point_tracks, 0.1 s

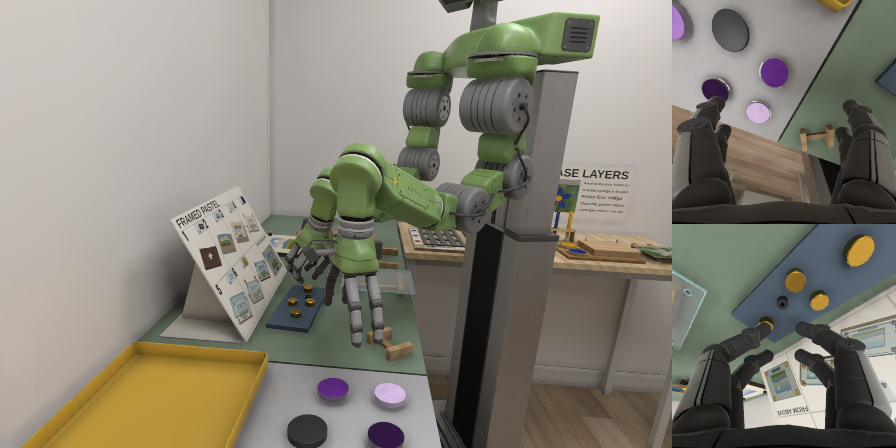R -81 126 1064, -27 82 51, -76 14 -63, 26, tips 18 -21 147, 18 21 146, -18 20 146, -18 -21 146. L 26 161 720, -4 97 25, -32 -25 91, 126, tips 18 74 147, 18 -74 147, -18 -74 147, -18 74 147. Base. Camera 478, 4 -97 -26
0: (315.2, 234.4, 1.003)
1: (310.8, 269.8, 1.079)
2: (296.4, 273.5, 1.049)
3: (0.018, -0.021, 0.147)
4: (0.018, 0.021, 0.146)
5: (-0.018, 0.020, 0.146)
6: (-0.018, -0.021, 0.146)
10: (353.3, 250.0, 0.690)
11: (336.3, 297.5, 0.787)
12: (366.1, 336.0, 0.653)
13: (0.018, 0.074, 0.147)
14: (0.018, -0.074, 0.147)
15: (-0.018, -0.074, 0.147)
16: (-0.018, 0.074, 0.147)
base: (0.000, 0.000, 0.000)

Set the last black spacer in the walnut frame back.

0: (316.6, 236.2, 1.002)
1: (311.6, 270.7, 1.079)
2: (297.2, 274.6, 1.050)
5: (-0.018, 0.021, 0.146)
10: (352.6, 249.9, 0.690)
11: (335.7, 297.5, 0.787)
12: (365.4, 335.8, 0.654)
